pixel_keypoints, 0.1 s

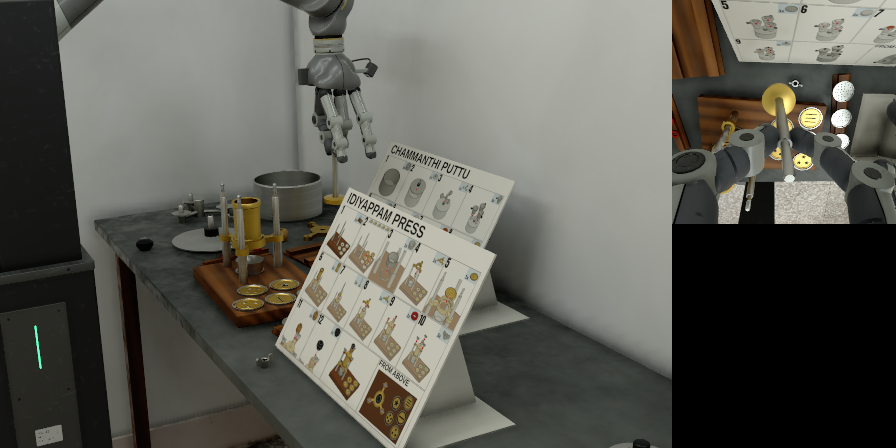R -4 -154 1793, 5 97 24, 44 19 -88, 5, tips 0 -16 175, 30 94 176, 0 13 177, -30 95 176. Base. Camera 1437, -3 -96 -29

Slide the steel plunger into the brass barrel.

R494288499495379498500382501t500518492i500500500m500474487r500500500 B528500500
